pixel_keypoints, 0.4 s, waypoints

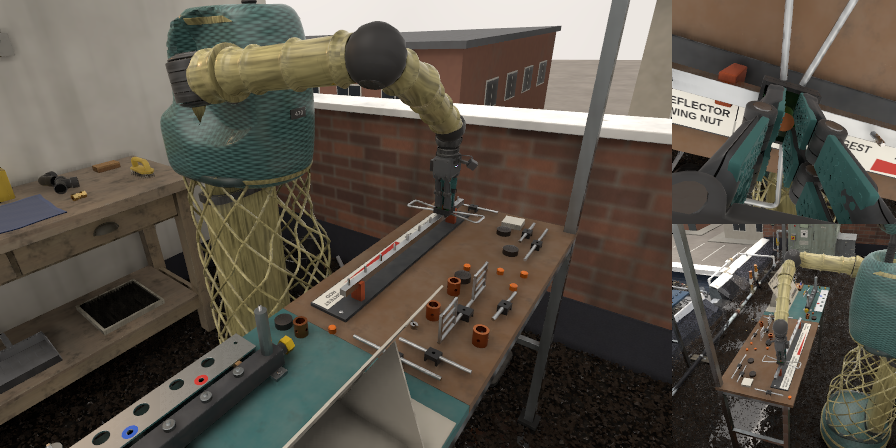R 337 -70 1271, 5 90 44, -64 37 -68, 11. Base. Camera 616, -5 -90 -44

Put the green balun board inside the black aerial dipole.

R609410501610462504604469497 B500500500
